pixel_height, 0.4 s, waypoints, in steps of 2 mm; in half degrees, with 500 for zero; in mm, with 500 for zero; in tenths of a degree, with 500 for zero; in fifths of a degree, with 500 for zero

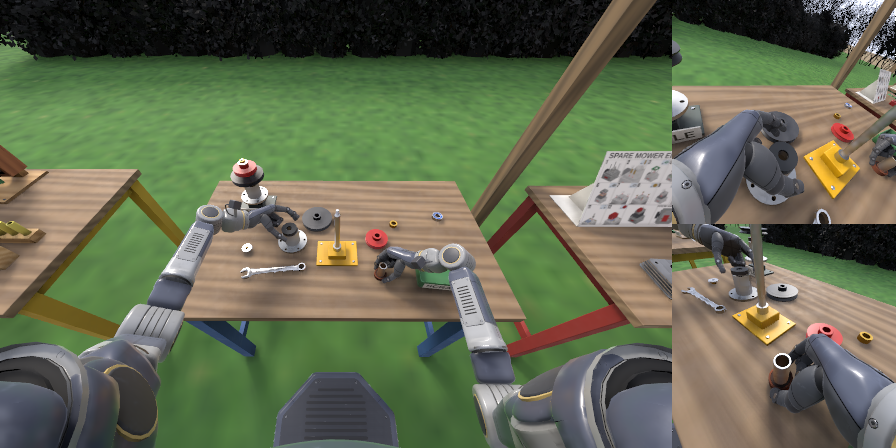R 146 659 343, -48 85 -22, -42 0 91, 21, tips 15 21 124, 15 70 125, 7 45 63, -10 43 56, -22 42 51. L -157 587 476, 79 57 -22, -27 0 -96, 81, tips 15 1 124, 24 -94 125, 6 -95 125, -10 -41 66, -22 -39 59. Base. Head 0 50. Camera 1474, 0 77 64, 100 0 0

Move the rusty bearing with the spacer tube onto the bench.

R380272407500500500506t500495500i500504500m500499501r500499500l500500500 L289226443500500500501t500501500i500500500m501500500r500500499l500500500 B500500500
